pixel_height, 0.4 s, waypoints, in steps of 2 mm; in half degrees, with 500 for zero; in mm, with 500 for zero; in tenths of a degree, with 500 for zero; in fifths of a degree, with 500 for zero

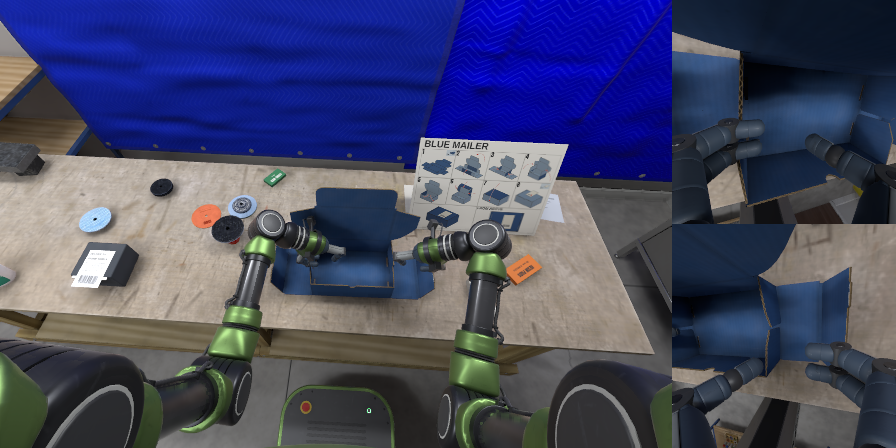R 205 769 364, -23 96 17, 97 23 0, 40, tips 0 -29 129, 12 28 131, -12 28 131. L -29 819 399, 32 95 5, 95 -31 -6, 40, tips 0 29 129, 12 -26 130, -12 -29 131. Base. Head 3 57. Camera 1792, 0 84 54, 100 0 0

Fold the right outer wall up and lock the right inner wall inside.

R449272498495502490499t500499500i500500500m500500500 L326262481499500497506t500500500i500492505m500495503 B500500500
